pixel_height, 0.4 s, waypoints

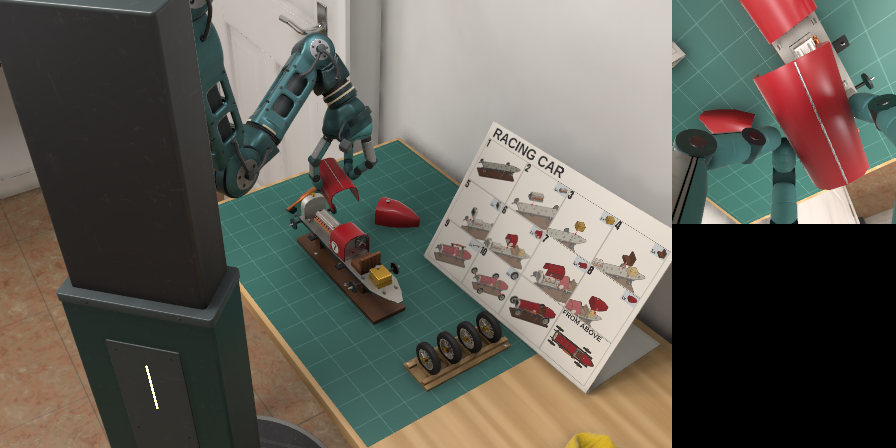R 10 824 1193, 1 100 1, -84 0 54, 35, tips 0 -12 147, 54 31 152, -4 2 150. Base. Camera 997, -1 62 78, 100 2 0

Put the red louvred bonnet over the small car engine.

R340188146475483504485t500501500i475486498m515491488 B500500500
